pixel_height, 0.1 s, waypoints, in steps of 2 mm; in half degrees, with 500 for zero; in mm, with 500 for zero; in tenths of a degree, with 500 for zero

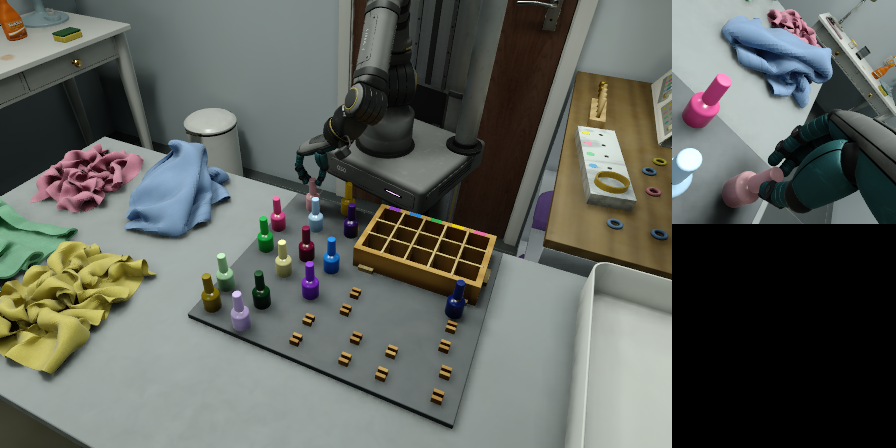R -42 569 838, 0 100 0, -90 0 43, 14, tips 13 27 105, 20 54 105, 5 53 105. Base. Camera 1439, 1 64 77, 100 -1 0

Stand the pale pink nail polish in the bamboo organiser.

R312180433500500500486t500505500i500495500m500495500 B501500499
